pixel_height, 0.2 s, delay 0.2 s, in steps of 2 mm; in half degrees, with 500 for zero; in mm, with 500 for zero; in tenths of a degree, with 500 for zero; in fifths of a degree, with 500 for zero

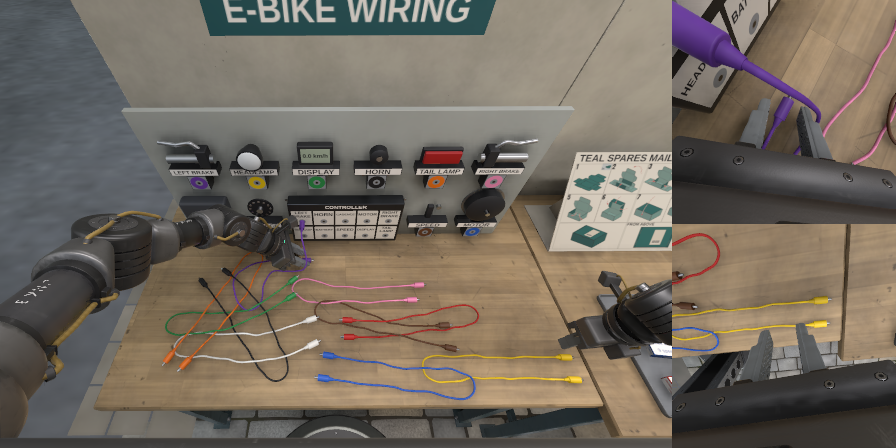R 489 641 198, -1 99 10, 99 0 10, 28. L -98 770 481, 56 81 18, 30 0 -96, 33. Base. Head 0 52. Camera 1595, 0 78 62, 100 0 0

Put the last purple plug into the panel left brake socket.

R573341477 L304258409500500500501 B500500500
